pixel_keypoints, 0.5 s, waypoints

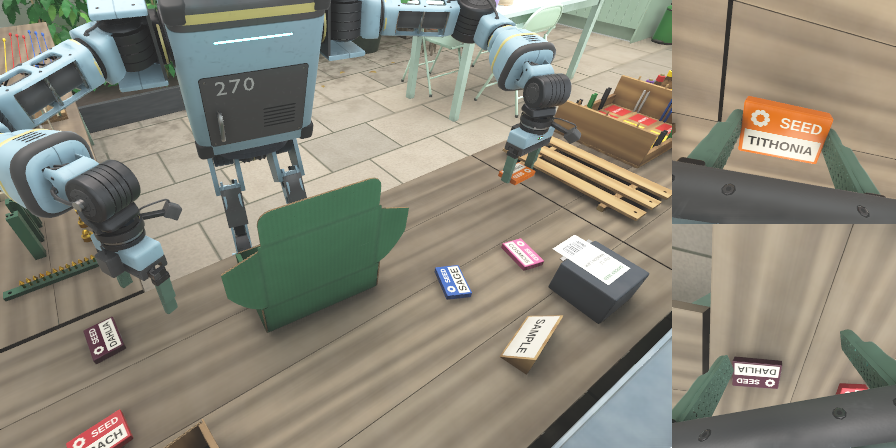R -332 119 682, 0 80 60, 86 30 -41, 109. L 459 -132 982, 0 75 66, -83 37 -42, 77. Base. Camera 634, 0 -75 -66

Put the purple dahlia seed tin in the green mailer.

R215556448240595483258669443 L695356500669429502690413498 B500500500
